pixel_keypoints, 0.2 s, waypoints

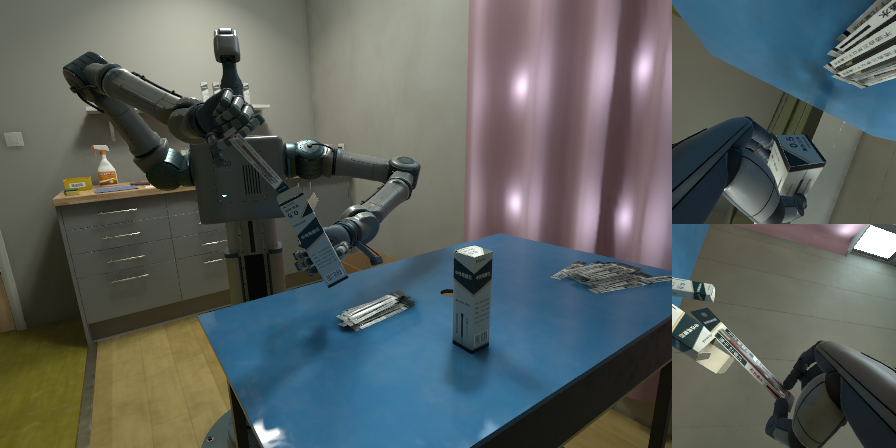R -164 -137 601, 16 57 -81, 88 -45 -14, 0, tips 18 33 104, 18 62 105, 7 32 73, -8 29 66, -17 31 59. L -22 65 672, 5 -1 -100, 87 -49 5, 38, tips 16 -18 123, 21 -71 123, 4 -70 123, -12 -70 120, -28 -68 108. Camera 357, -6 -97 -23

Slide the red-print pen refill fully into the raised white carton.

R391328477383354460394345464t498501499i501494497m500500501r500500499l501500501 L484549508489537510469555512t500491498i500503499m500503499r500502499l500500500
